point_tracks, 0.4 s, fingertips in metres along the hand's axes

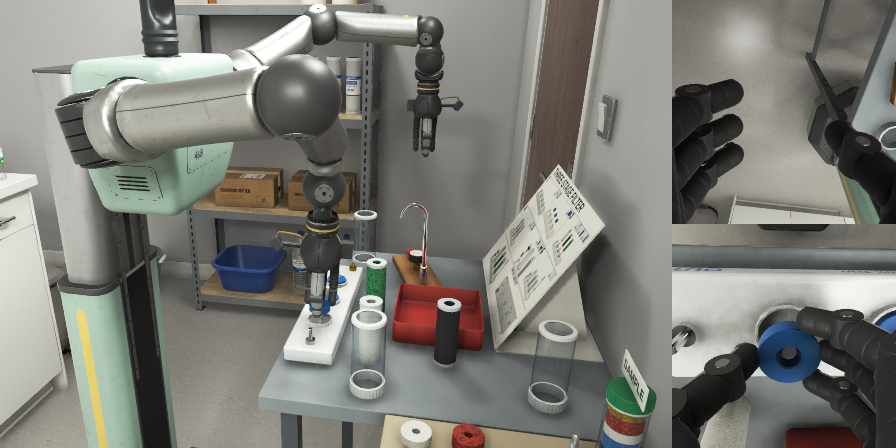R -32 149 1052, -5 92 39, 10 -39 92, 35, tips 0 -24 145, 23 17 145, 0 28 147, -23 19 146. L 245 -210 1523, 0 94 33, -9 33 -94, 52, tips 0 36 145, 23 -33 147, 0 -34 146, -23 -34 146. Base. Camera 1429, 0 -94 -34
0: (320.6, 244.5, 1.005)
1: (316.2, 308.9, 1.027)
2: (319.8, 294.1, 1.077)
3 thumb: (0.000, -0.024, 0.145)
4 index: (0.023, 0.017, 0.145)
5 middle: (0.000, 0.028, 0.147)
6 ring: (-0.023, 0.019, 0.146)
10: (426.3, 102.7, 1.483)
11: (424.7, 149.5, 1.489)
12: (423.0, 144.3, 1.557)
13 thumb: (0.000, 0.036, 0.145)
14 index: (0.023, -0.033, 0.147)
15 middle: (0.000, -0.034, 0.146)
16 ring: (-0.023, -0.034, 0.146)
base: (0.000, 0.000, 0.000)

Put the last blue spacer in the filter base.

0: (320.9, 249.9, 1.009)
1: (316.9, 311.9, 1.037)
2: (319.5, 300.9, 1.074)
3 thumb: (0.000, -0.019, 0.144)
4 index: (0.023, 0.019, 0.146)
5 middle: (0.000, 0.018, 0.145)
6 ring: (-0.023, 0.019, 0.145)
10: (426.4, 102.7, 1.483)
11: (424.8, 149.5, 1.489)
12: (423.0, 144.3, 1.557)
14 index: (0.023, -0.034, 0.147)
16 ring: (-0.023, -0.033, 0.147)
